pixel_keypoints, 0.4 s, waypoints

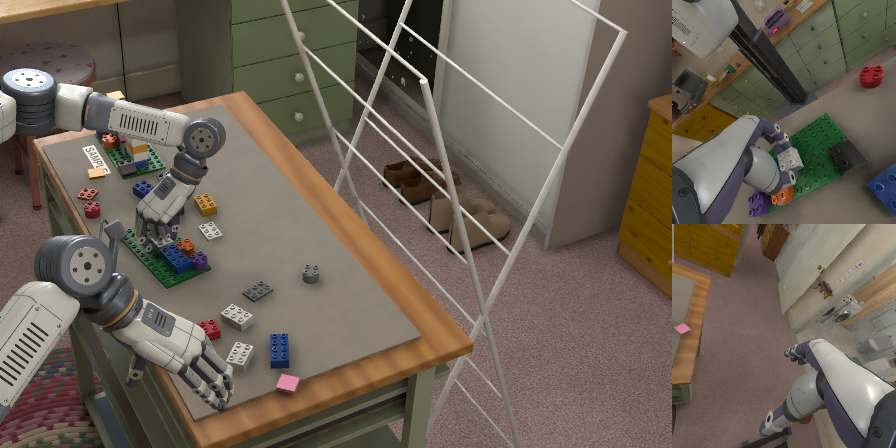R -199 201 1236, -4 79 61, 100 8 -5, 96, tips 15 -12 123, 21 106 124, 4 106 125, -13 107 122, -28 104 102. L -332 28 1866, -2 78 62, 78 -38 50, 28, tips 14 -24 124, 24 -67 126, 6 -68 125, -10 -41 61, -22 -40 55. Base. Camera 1214, 4 -79 -61

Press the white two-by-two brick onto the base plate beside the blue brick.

L319447501333518499318528503t502496499i500502500m500502500r500500500l501500500 B500500500
